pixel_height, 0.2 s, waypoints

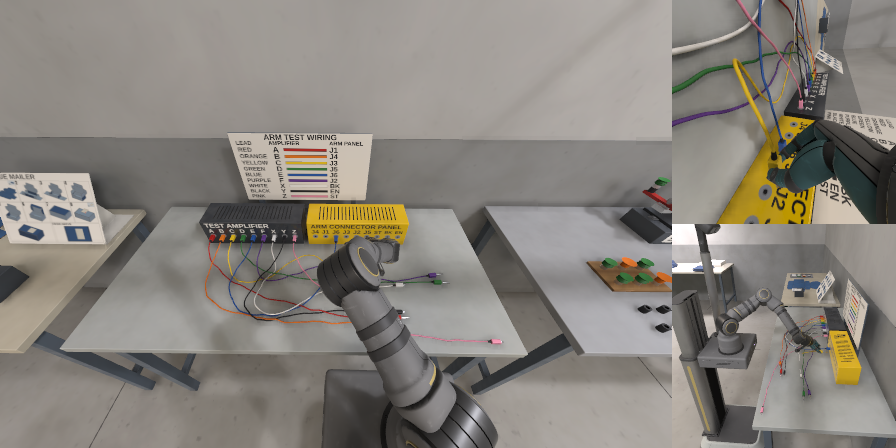R 71 681 574, 13 72 68, -98 0 18, 3, tips 13 27 104, 13 49 105, 5 37 54. Base. Camera 760, 0 70 71, 100 0 0

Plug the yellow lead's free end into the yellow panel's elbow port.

R346246066499482500497t501510497i502491497m500500501
